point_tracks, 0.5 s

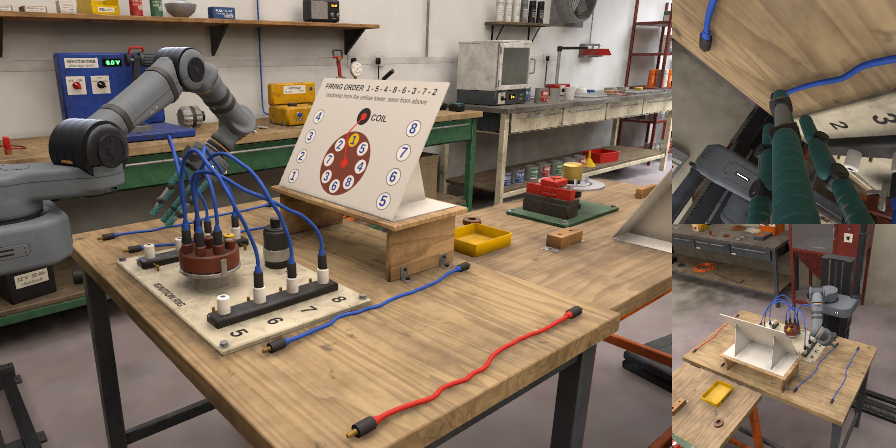R -422 -18 1361, -59 80 -12, 63 54 56, 36. Base. Camera 446, -1 -96 -29
0: (193.2, 177.1, 1.376)
1: (153.8, 209.4, 1.345)
2: (172.0, 222.0, 1.377)
base: (0.000, 0.000, 0.000)

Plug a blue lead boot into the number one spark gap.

0: (181.0, 188.5, 1.360)
1: (140.1, 220.7, 1.328)
2: (158.6, 233.7, 1.358)
